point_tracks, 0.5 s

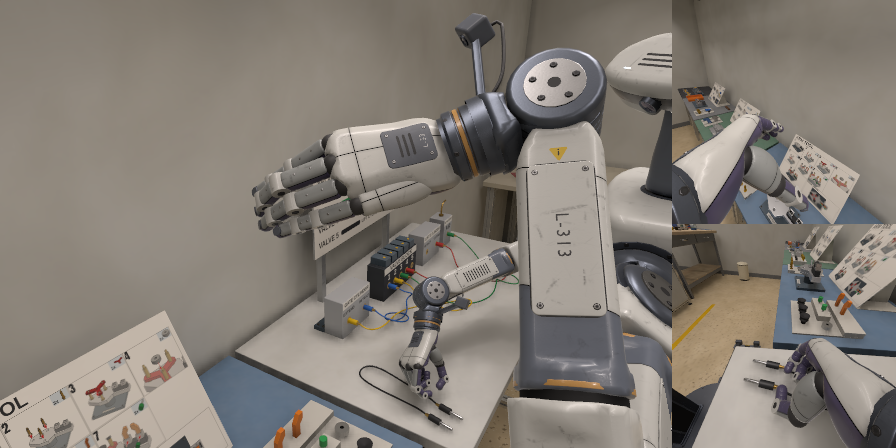R 214 368 1065, 34 94 -4, -76 24 -60, 9, tips 17 30 106, 18 65 108, 7 43 74, -10 40 66, -21 39 60. L -17 -24 484, -51 42 75, 84 3 55, 96, tips 15 12 123, 21 -106 124, 4 -106 125, -13 -107 122, -28 -104 102. Base. Camera 773, -1 -93 -37
0: (415.2, 340.8, 1.070)
1: (438.7, 390.7, 1.073)
2: (430.0, 396.8, 1.056)
3: (0.017, 0.030, 0.106)
4: (0.018, 0.065, 0.108)
5: (0.007, 0.043, 0.074)
6: (-0.010, 0.040, 0.066)
7: (-0.021, 0.039, 0.060)
10: (390.5, 128.9, 0.394)
11: (365.5, 201.5, 0.516)
12: (264.0, 194.6, 0.452)
13: (0.015, 0.012, 0.123)
14: (0.021, -0.106, 0.124)
15: (0.004, -0.106, 0.125)
16: (-0.013, -0.107, 0.122)
17: (-0.028, -0.104, 0.102)
base: (0.000, 0.000, 0.000)

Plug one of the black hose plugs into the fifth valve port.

0: (415.2, 342.3, 1.071)
1: (438.8, 391.7, 1.076)
2: (430.2, 398.0, 1.058)
3: (0.017, 0.029, 0.106)
4: (0.017, 0.064, 0.108)
5: (0.007, 0.044, 0.074)
6: (-0.010, 0.040, 0.067)
10: (391.5, 128.6, 0.394)
11: (366.3, 201.1, 0.516)
12: (264.8, 194.2, 0.452)
